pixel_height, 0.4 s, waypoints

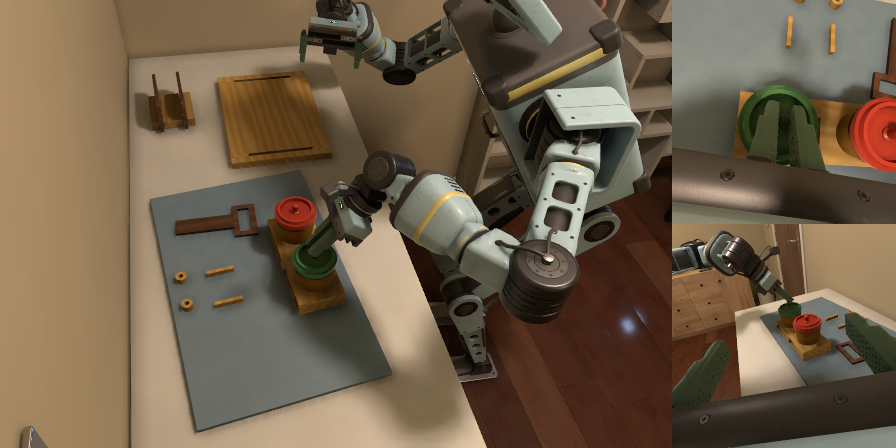R 23 737 1193, -4 7 -100, -100 -7 4, 110. L 3 862 749, -60 79 -14, -23 0 97, 12. Base. Camera 1006, 4 73 68, 100 -5 0

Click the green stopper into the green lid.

L313251124500500500488 B500500500
